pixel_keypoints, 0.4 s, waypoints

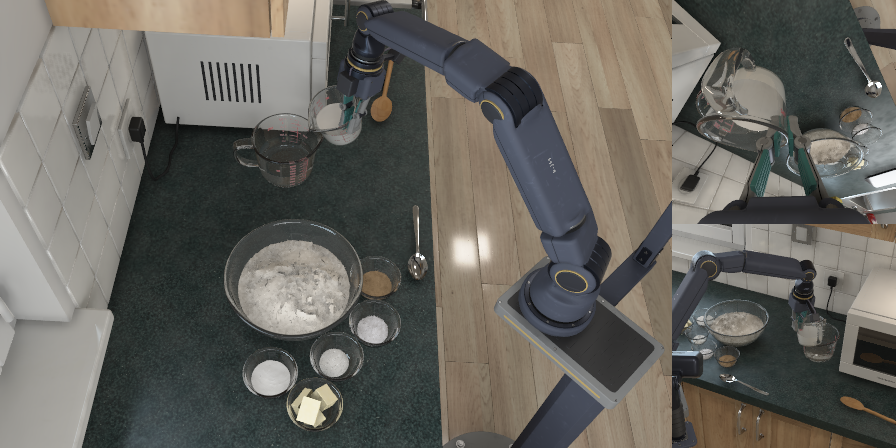R 26 -192 1341, -17 65 74, 72 59 -36, 8. Camera 1182, 4 -58 -81

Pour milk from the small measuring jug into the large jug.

R512261510499327514504336516
